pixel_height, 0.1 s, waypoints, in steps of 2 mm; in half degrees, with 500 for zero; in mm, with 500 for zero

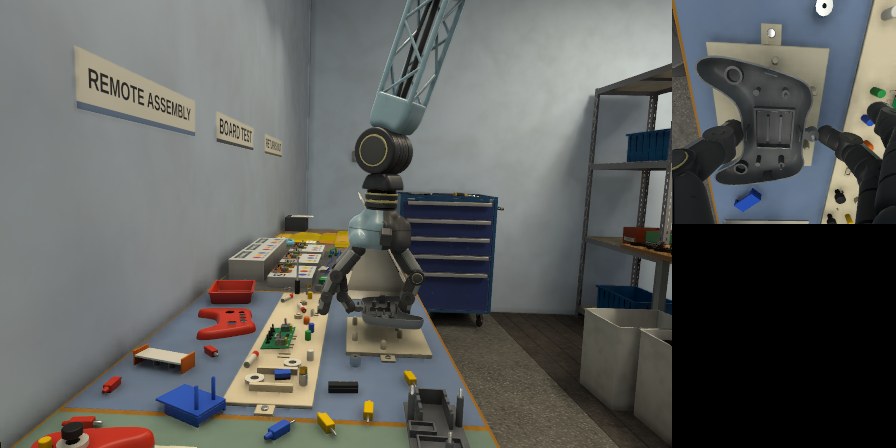R 79 236 796, -2 100 0, -100 -2 4, 77, tips 0 -54 176, 30 94 176, 0 46 178, -30 95 176. Camera 1103, 0 11 99, 100 -3 0

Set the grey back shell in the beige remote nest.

R372303432501499500486t500507500i500500500m500489498r500500500
